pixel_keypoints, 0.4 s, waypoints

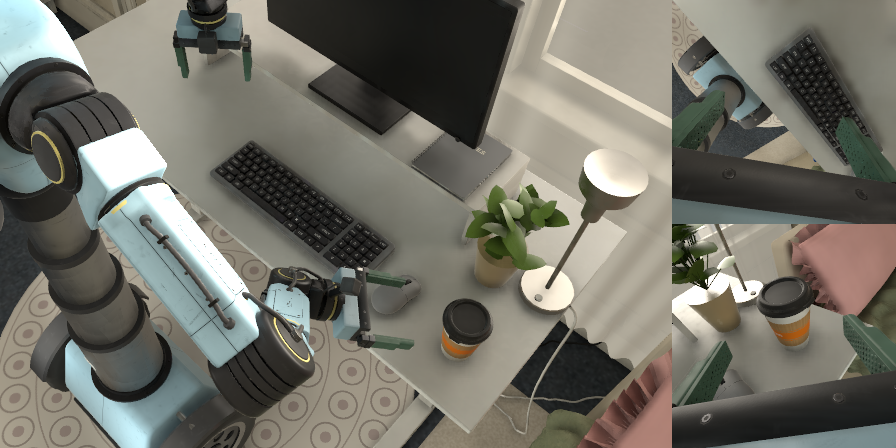R 112 152 1101, 92 19 34, 6 80 -60, 110. L -232 -295 1241, -4 60 80, 100 5 1, 110. Camera 1124, 3 -59 -81

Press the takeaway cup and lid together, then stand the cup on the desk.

R497614497558581497566680497 L373194500
